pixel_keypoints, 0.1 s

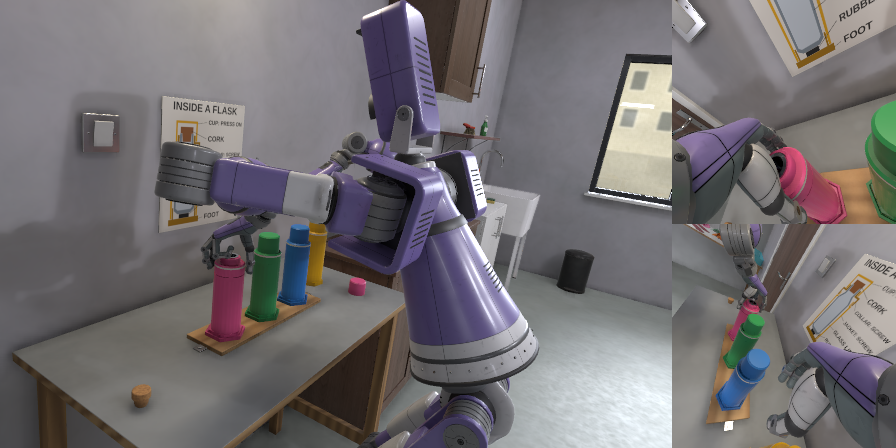R -53 -60 1333, -13 96 25, -89 0 -46, 47, tips 15 16 124, 24 78 125, 6 78 125, -10 41 66. L -254 100 1036, -12 96 26, 98 15 -9, 80, tips 15 1 124, 24 -94 125, 6 -94 125, -10 -40 66. Base. Camera 571, 13 -96 -24

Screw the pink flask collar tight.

R487412500491470498473469501t500500500i500500500m500499500r500500499 L397490501414562513374560487t500496500i500504500m500505500r500500500 B500500500
